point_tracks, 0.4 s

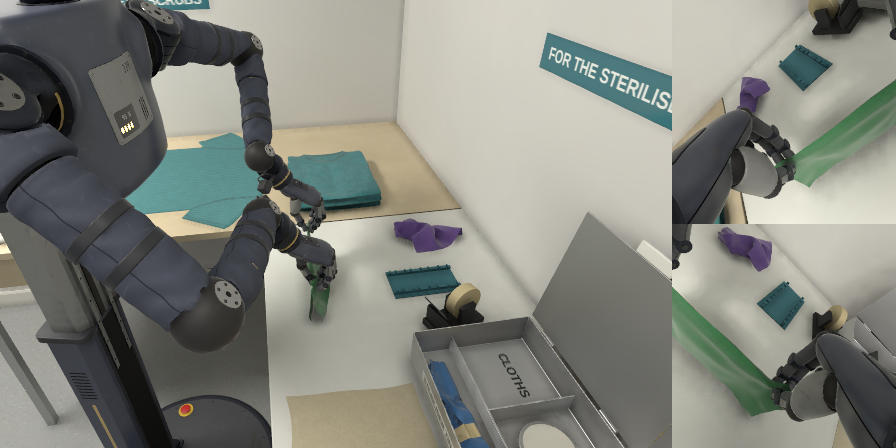R -43 123 986, 1 83 55, 95 -18 25, 0, tips 16 39 124, 21 52 126, 4 52 125, -13 47 122, -27 50 110. L -72 9 1148, 1 83 56, -100 2 -2, 1, tips 15 -41 122, 21 -55 124, 4 -57 124, -13 -53 122, -28 -55 109. Base. Camera 1611, -1 -83 -56
0: (313.5, 234.1, 0.920)
1: (311.2, 279.4, 0.984)
2: (319.9, 277.6, 0.989)
3: (0.016, 0.039, 0.124)
4: (0.021, 0.052, 0.126)
5: (0.004, 0.052, 0.125)
6: (-0.013, 0.047, 0.122)
7: (-0.027, 0.050, 0.110)
10: (304.7, 185.5, 1.081)
11: (302.9, 226.4, 1.148)
12: (311.0, 226.2, 1.148)
13: (0.015, -0.041, 0.122)
14: (0.021, -0.055, 0.124)
15: (0.004, -0.057, 0.124)
16: (-0.013, -0.053, 0.122)
17: (-0.028, -0.055, 0.109)
base: (0.000, 0.000, 0.000)

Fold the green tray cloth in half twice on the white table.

0: (314.5, 235.3, 0.922)
1: (312.2, 280.5, 0.985)
2: (320.9, 278.6, 0.990)
3: (0.016, 0.045, 0.122)
4: (0.021, 0.048, 0.124)
5: (0.004, 0.051, 0.124)
10: (305.7, 186.4, 1.084)
11: (304.0, 227.2, 1.150)
12: (311.8, 227.0, 1.151)
13: (0.015, -0.042, 0.122)
14: (0.020, -0.054, 0.124)
